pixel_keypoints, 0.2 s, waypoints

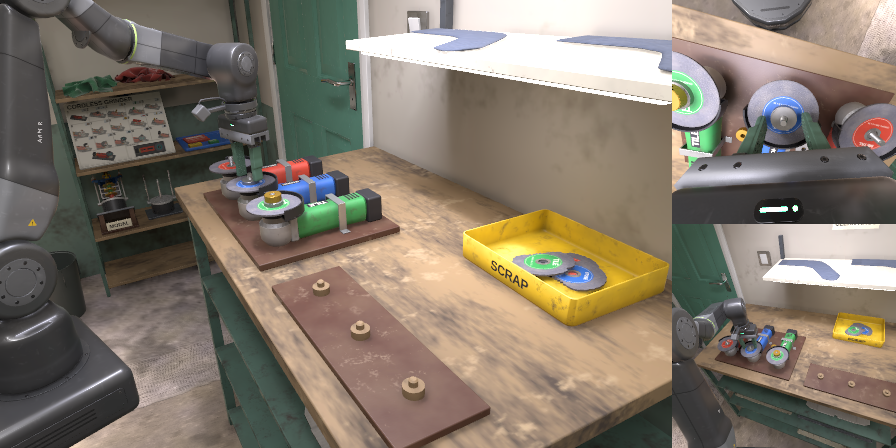R -184 -110 1121, 7 91 42, -70 -26 67, 48. Base. Camera 474, -7 -91 -42

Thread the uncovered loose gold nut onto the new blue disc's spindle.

R405322491422410493404403489 B500500500
